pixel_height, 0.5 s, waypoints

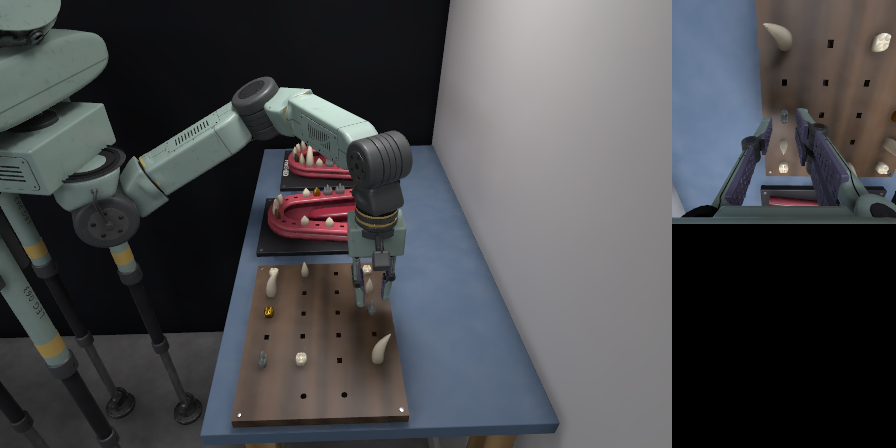R 56 530 530, 0 100 0, -100 0 -3, 30. Camera 584, -1 59 80, 100 1 0

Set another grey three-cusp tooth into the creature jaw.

R371302020
